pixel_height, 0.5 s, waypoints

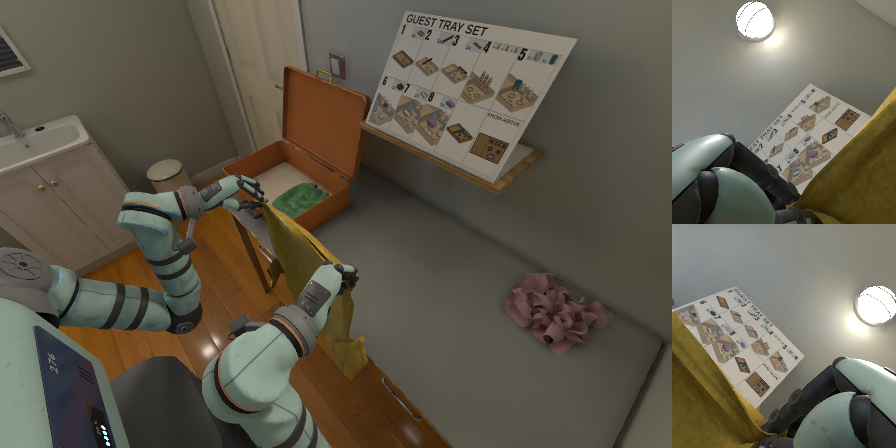R -11 411 273, 44 71 55, 45 -70 55, 0, tips 13 30 104, 18 39 104, 4 37 104. L -183 410 474, 60 71 37, -61 70 -37, 0, tips 15 -31 104, 18 -43 106, 4 -39 104. Base. Camera 836, -5 72 69, 100 7 0

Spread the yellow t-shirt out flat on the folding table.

R343279428500500500500t505536479i495475483m501488492 L257199428500500500500t504462476i496529482m501511493 B500500500
